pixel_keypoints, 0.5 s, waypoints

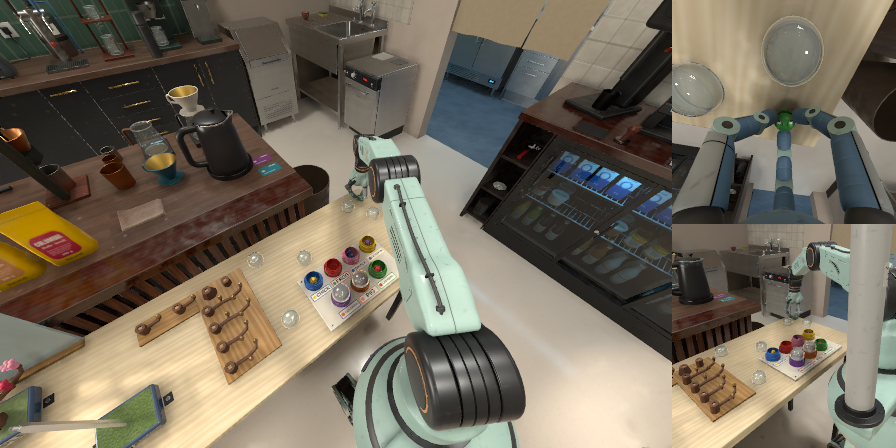R 103 -124 1034, 1 62 78, -36 -73 58, 21, tips 0 -18 147, 17 10 147, -16 9 147. Base. Camera 754, 0 -62 -78

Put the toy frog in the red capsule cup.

R524414443523451453521445444t500503499i497498499m503498499 B500500500
